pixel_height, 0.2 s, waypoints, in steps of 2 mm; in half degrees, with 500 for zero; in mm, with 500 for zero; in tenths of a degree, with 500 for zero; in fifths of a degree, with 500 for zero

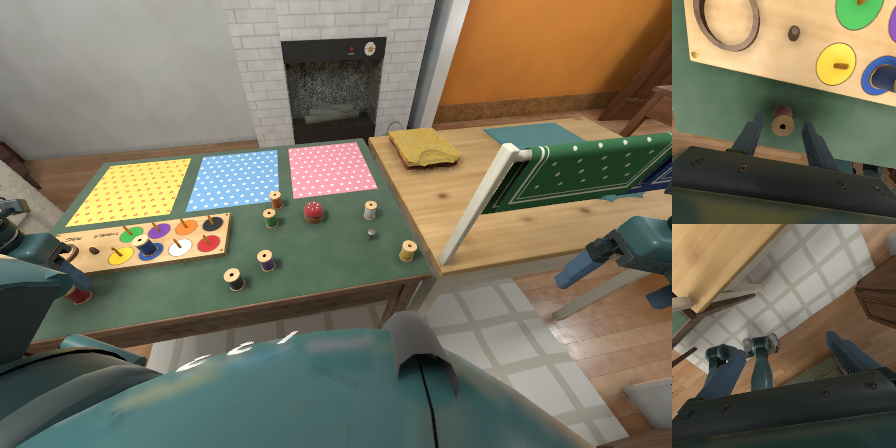R 403 326 165, 0 100 0, 97 0 -26, 110. L -510 415 217, 1 100 -1, 99 -1 17, 52. Base. Head 15 48. Camera 1243, 0 74 67, 100 0 0

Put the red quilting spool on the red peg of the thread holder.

R610288458 L077293398501500501497 B500500500
